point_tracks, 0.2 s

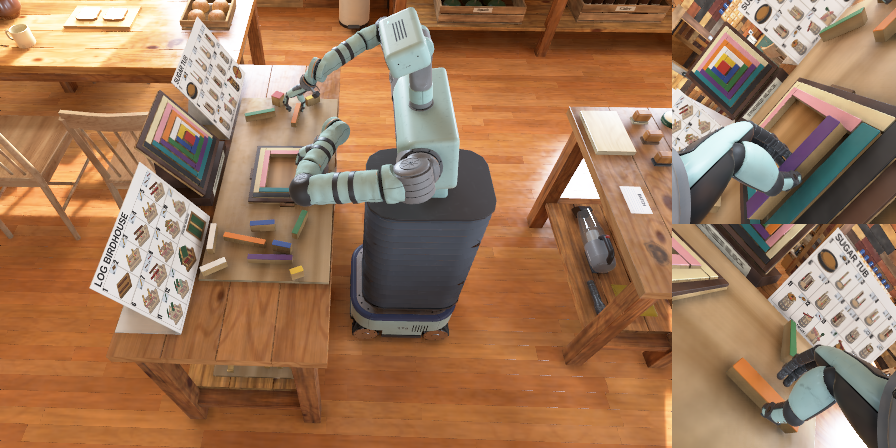R -159 -453 1827, 1 60 80, -99 -9 8, 34, tips 13 16 105, 18 62 105, 4 62 105. L -97 -204 1635, 0 60 80, 100 3 -2, 14, tips 13 -26 104, 17 -53 105, 3 -53 105. Base. Camera 2048, -1 -60 -80
0: (292.0, 82.2, 1.731)
1: (301.3, 108.4, 1.825)
2: (287.8, 107.4, 1.829)
3: (0.013, 0.016, 0.105)
4: (0.018, 0.062, 0.105)
5: (0.004, 0.062, 0.105)
10: (305.8, 139.7, 1.540)
11: (312.4, 165.3, 1.635)
12: (302.6, 165.0, 1.636)
13: (0.013, -0.026, 0.104)
14: (0.017, -0.053, 0.105)
15: (0.003, -0.053, 0.105)
base: (0.000, 0.000, 0.000)

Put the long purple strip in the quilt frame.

3: (0.013, 0.015, 0.105)
10: (304.4, 142.2, 1.543)
11: (310.9, 166.9, 1.640)
12: (305.1, 166.9, 1.641)
13: (0.015, -0.044, 0.098)
14: (0.017, -0.041, 0.101)
15: (0.004, -0.047, 0.103)
